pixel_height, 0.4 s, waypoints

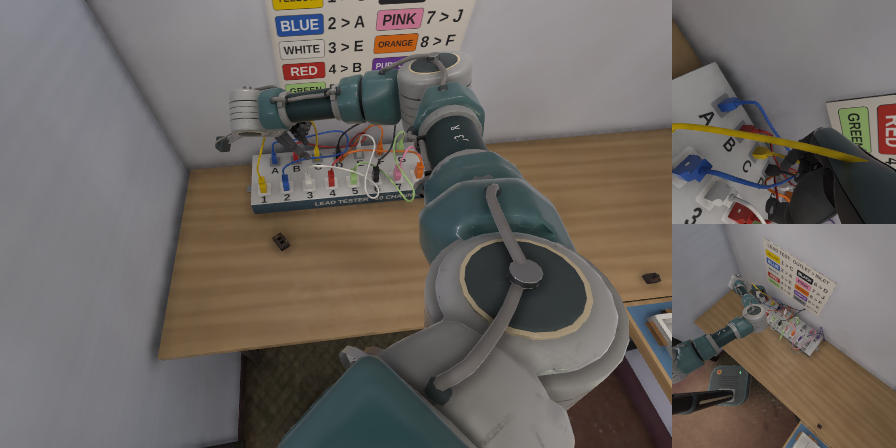R -77 547 570, 54 84 0, -12 7 99, 22, tips 15 21 124, 15 73 126, 6 43 74, -10 40 66, -21 39 60. Base. Head -45 57. Camera 698, 0 84 54, 100 0 0

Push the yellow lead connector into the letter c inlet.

R303159169488500498499t500500500i500499500m500500500r500500499l500500500 B500500500
